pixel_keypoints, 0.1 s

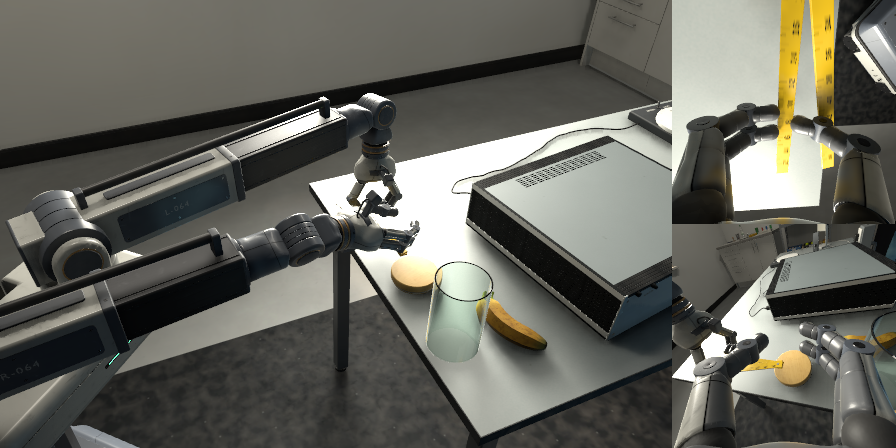R 120 -5 1065, 73 -13 67, 59 62 -52, 33, tips 0 -26 145, 12 24 146, -12 25 146. L 88 -27 1332, 2 86 51, -96 16 -24, 10, tips 0 15 129, 12 -12 130, -12 -12 130. Camera 855, 0 -79 -62

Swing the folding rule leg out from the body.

R518507500553479501574509499t500500500i500500500m500500500 L538411500533482501541480499t500495497i500504498m500504498
